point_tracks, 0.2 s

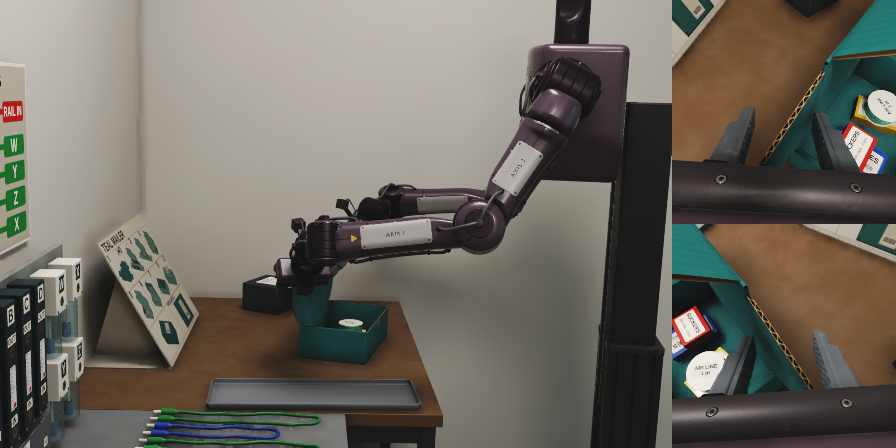R -27 111 2041, -60 68 -43, -67 -13 73, 50. L -93 145 1803, -25 48 84, 95 -2 30, 50. Base. Camera 589, 3 -99 -16
0: (352.7, 234.4, 2.092)
1: (333.6, 270.3, 2.015)
2: (314.8, 265.5, 2.067)
10: (304.4, 265.9, 1.702)
11: (307.5, 288.9, 1.814)
12: (276.4, 290.4, 1.793)
base: (0.000, 0.000, 0.000)

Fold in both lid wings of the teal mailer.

0: (358.1, 236.6, 2.076)
1: (332.6, 271.7, 2.011)
2: (319.0, 266.9, 2.064)
10: (314.5, 267.0, 1.710)
11: (308.2, 290.1, 1.819)
12: (281.7, 292.3, 1.791)
